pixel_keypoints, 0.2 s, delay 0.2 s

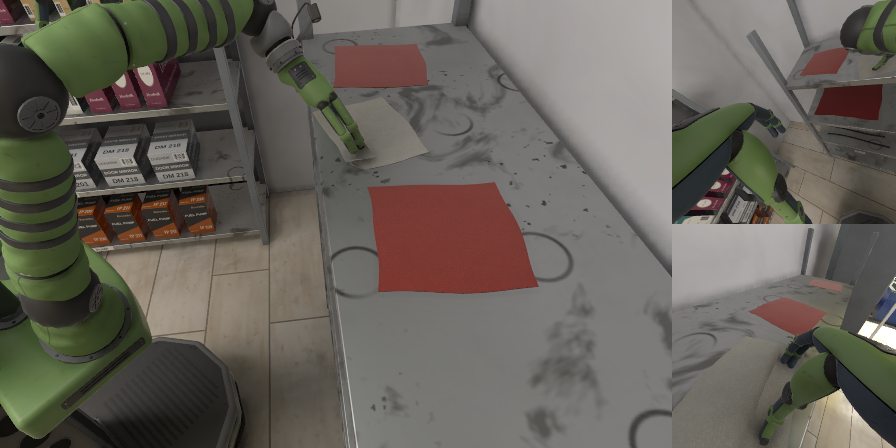R 14 -173 785, 44 53 73, 37 63 -68, 93, tips 17 -14 143, 23 94 144, 7 93 142. L -445 -347 739, 4 69 72, -62 58 -52, 118, tips 15 27 141, 23 -110 144, 6 -110 144. Camera 1765, -4 -69 -72

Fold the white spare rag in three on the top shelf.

R504301463496361468544387503t497502501i500500500m499504503 L211112499208225499282185499
